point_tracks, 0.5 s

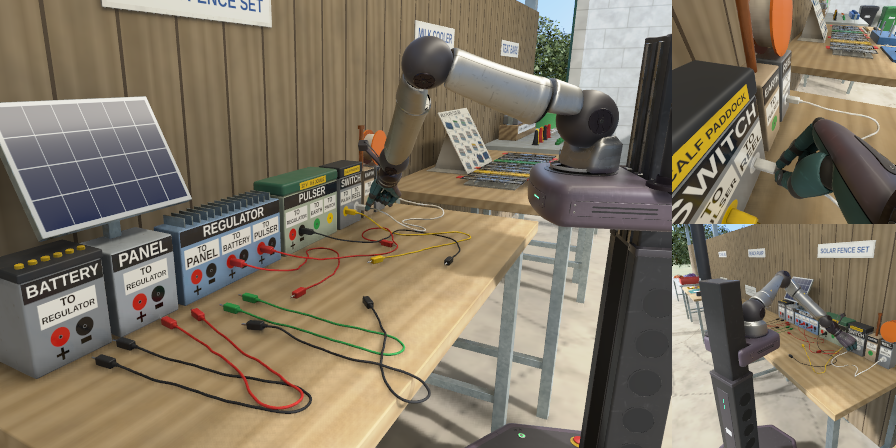R 96 -54 1531, -48 71 51, 52 -24 82, 0, tips 11 39 124, 16 54 126, 6 44 67, -10 41 60, -21 41 54. Base. Camera 425, 0 -96 -27
0: (389.8, 173.4, 1.470)
1: (366.2, 205.2, 1.523)
2: (369.4, 203.8, 1.539)
3: (0.011, 0.039, 0.124)
4: (0.016, 0.054, 0.126)
5: (0.006, 0.044, 0.067)
6: (-0.010, 0.041, 0.060)
7: (-0.021, 0.041, 0.054)
base: (0.000, 0.000, 0.000)

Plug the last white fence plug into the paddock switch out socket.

0: (390.7, 174.0, 1.467)
1: (365.4, 206.0, 1.514)
2: (370.5, 203.6, 1.541)
3: (0.015, 0.026, 0.124)
4: (0.015, 0.067, 0.125)
5: (0.006, 0.044, 0.074)
6: (-0.010, 0.040, 0.064)
7: (-0.021, 0.039, 0.059)
base: (0.001, 0.000, 0.001)
